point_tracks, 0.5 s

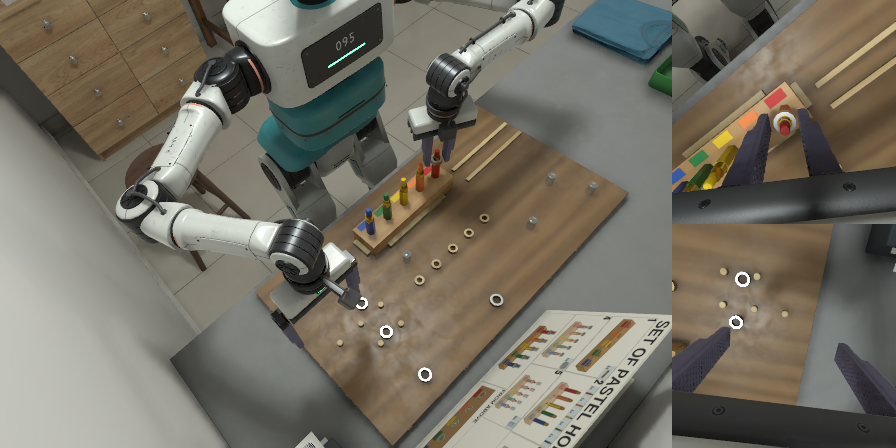R -18 165 844, 14 52 84, -74 62 -27, 128. L 230 -153 1057, 11 44 89, 97 -25 0, 34. Base. Camera 970, -14 -52 -84
0: (313.7, 286.9, 0.743)
1: (354.4, 286.7, 0.864)
2: (294.5, 341.4, 0.824)
10: (439.9, 123.4, 0.950)
11: (446.6, 153.4, 1.057)
12: (423.9, 159.3, 1.057)
base: (0.000, 0.000, 0.000)

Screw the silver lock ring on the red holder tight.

0: (313.9, 286.9, 0.743)
1: (354.6, 286.7, 0.864)
2: (294.7, 341.4, 0.824)
10: (445.1, 119.6, 0.953)
11: (438.5, 147.4, 1.070)
12: (432.4, 164.8, 1.045)
